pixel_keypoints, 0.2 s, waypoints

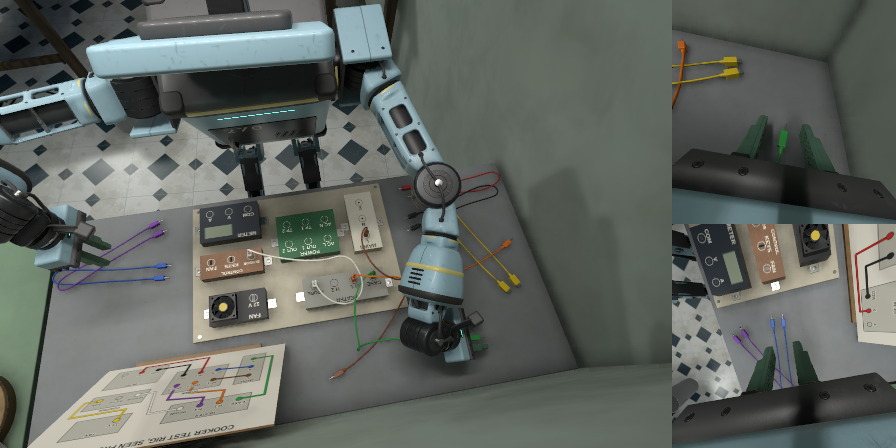R -488 63 744, 17 38 91, 16 90 -40, 25. L 342 265 857, 79 17 59, 9 91 -40, 46. Base. Camera 932, 0 -40 -91

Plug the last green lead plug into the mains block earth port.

R216513500 L609665502642678507637649497 B500500500
